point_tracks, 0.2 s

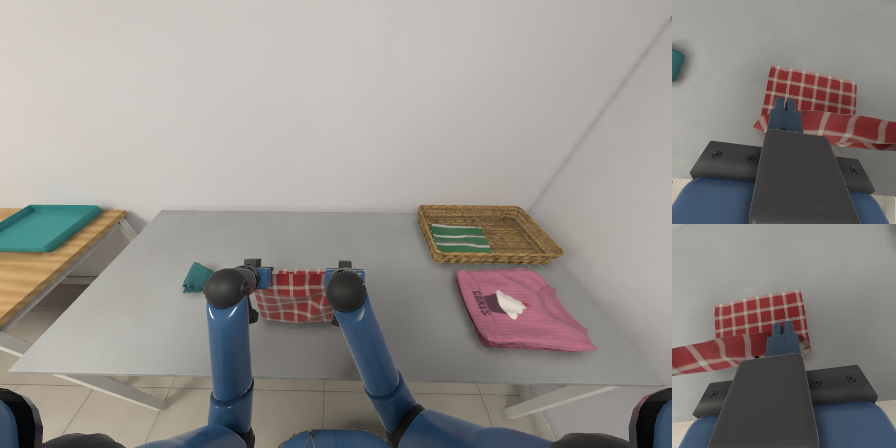R 23 145 655, 2 7 100, 100 2 -2, 2. L -209 141 659, 2 8 100, 100 2 -2, 2. Base. Head 0 42. Camera 1601, 0 -74 -67
0: (343.9, 280.2, 0.535)
1: (339.1, 272.6, 0.655)
2: (346.7, 272.8, 0.654)
10: (247.3, 277.9, 0.540)
11: (267.8, 271.1, 0.659)
12: (260.2, 270.9, 0.659)
base: (0.000, 0.000, 0.000)
head: (0.000, 0.734)

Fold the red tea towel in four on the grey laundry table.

0: (343.7, 280.7, 0.549)
1: (339.7, 273.7, 0.669)
2: (346.4, 273.9, 0.668)
10: (249.4, 277.8, 0.555)
11: (268.8, 271.9, 0.674)
12: (262.2, 271.7, 0.674)
head: (0.000, 0.736)
